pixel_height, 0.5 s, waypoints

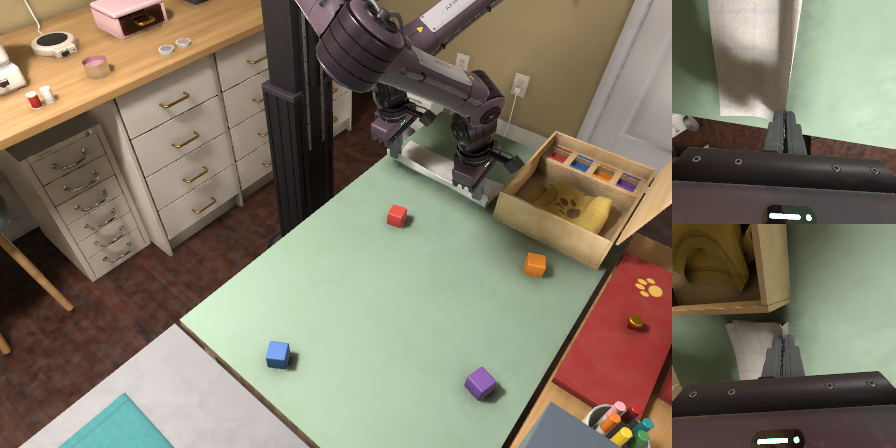R 306 710 782, 26 96 14, -62 28 -73, 2. L 139 712 934, 13 98 14, -66 19 -73, 2. Base. Camera 759, -1 72 70, 100 1 0

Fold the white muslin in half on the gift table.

R472202030503500496499 L390159029503500498498 B500500500
